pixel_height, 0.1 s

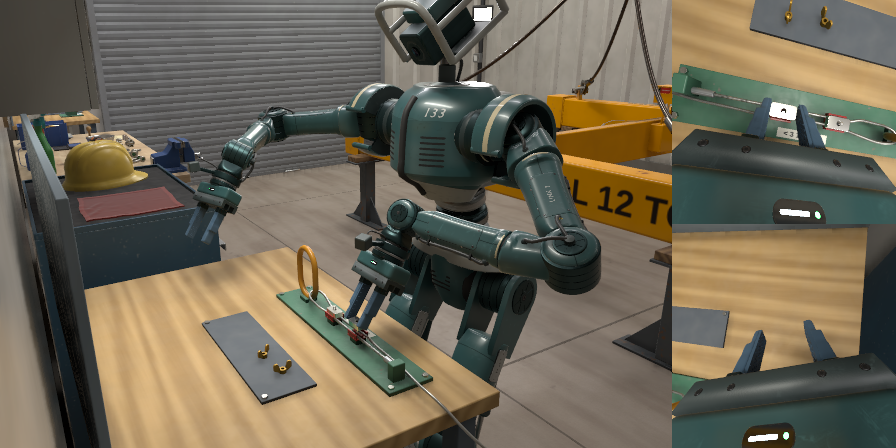R -324 424 1251, -42 79 -45, -73 0 68, 54. L 28 500 973, -47 84 -27, -49 1 87, 35. Base. Camera 558, -1 31 95, 100 2 0

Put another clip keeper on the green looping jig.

R198234134 L356319053500500500465
